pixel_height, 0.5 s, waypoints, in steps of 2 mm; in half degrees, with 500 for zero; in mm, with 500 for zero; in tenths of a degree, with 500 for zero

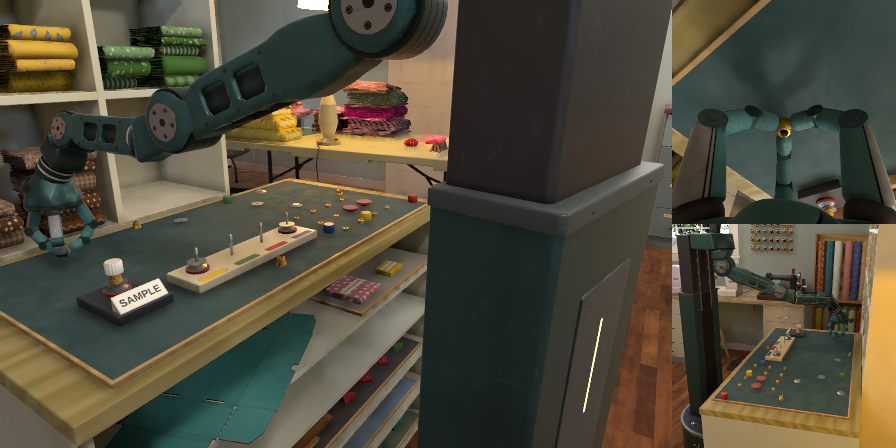R -523 333 830, 0 100 0, 99 0 -10, 15, tips 0 -16 136, 14 8 137, -14 8 136. Base. Camera 1145, 0 32 95, 100 1 0

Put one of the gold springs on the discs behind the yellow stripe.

R070240419500500500485t500511492i484491487m515491488 B500500500
